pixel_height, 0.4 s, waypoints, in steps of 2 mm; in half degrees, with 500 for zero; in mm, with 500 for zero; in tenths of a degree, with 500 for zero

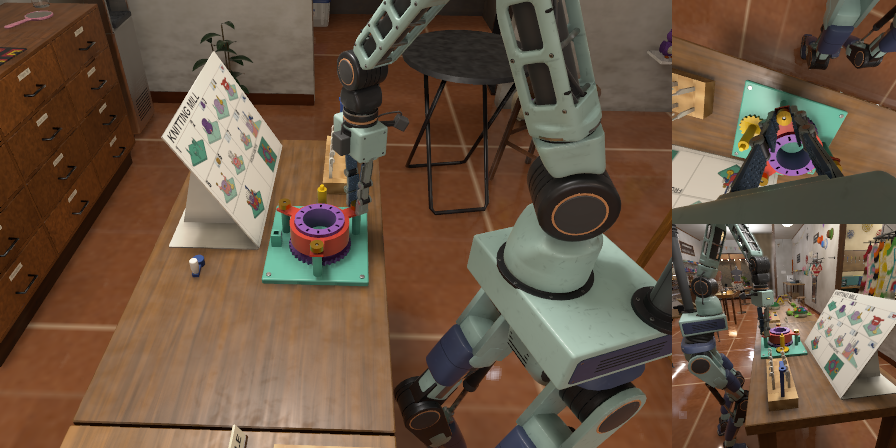R 46 615 835, 0 100 0, 51 0 -86, 23. Base. Camera 1573, 0 63 78, 100 0 0

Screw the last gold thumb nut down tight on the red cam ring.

R356200479500553500477
